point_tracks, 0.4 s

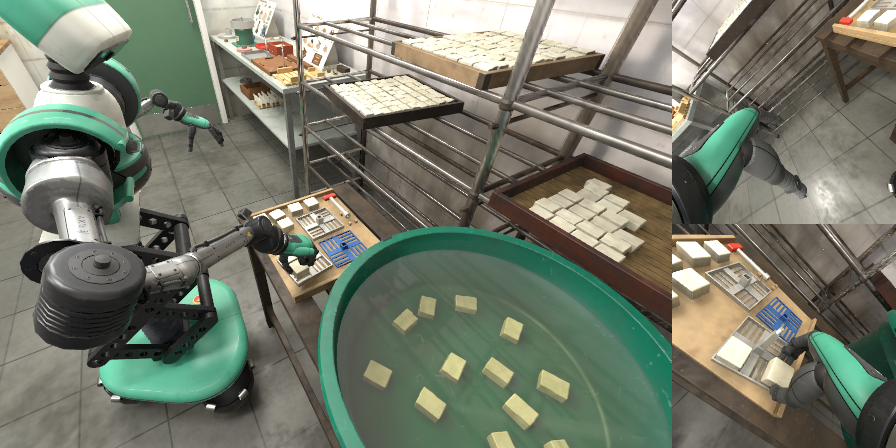R -102 113 855, 0 75 66, 79 -40 46, 39, tips 15 20 124, 23 74 125, 6 74 126, -10 41 62, -21 40 56. L -512 -307 1228, 0 75 66, -91 28 -32, 96, tips 15 12 123, 21 -106 124, 4 -106 125, -13 -107 122, -28 -104 102. Base. Camera 1390, 0 -75 -66
0: (294.0, 232.0, 0.776)
1: (288.5, 269.2, 0.842)
2: (306.8, 259.2, 0.869)
3: (0.015, 0.020, 0.124)
4: (0.023, 0.074, 0.125)
5: (0.006, 0.074, 0.126)
6: (-0.010, 0.041, 0.062)
7: (-0.021, 0.040, 0.056)
10: (196.1, 115.0, 1.150)
11: (189.4, 147.9, 1.210)
12: (220.0, 142.1, 1.247)
13: (0.015, 0.012, 0.123)
14: (0.021, -0.106, 0.124)
15: (0.004, -0.106, 0.125)
16: (-0.013, -0.107, 0.122)
17: (-0.028, -0.104, 0.102)
base: (0.000, 0.000, 0.000)

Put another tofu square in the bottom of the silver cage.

0: (293.6, 233.3, 0.778)
1: (288.5, 270.2, 0.844)
2: (305.7, 260.7, 0.870)
3: (0.015, 0.022, 0.125)
4: (0.023, 0.073, 0.125)
5: (0.006, 0.072, 0.125)
10: (196.3, 115.1, 1.150)
11: (189.5, 147.9, 1.210)
12: (220.1, 142.2, 1.247)
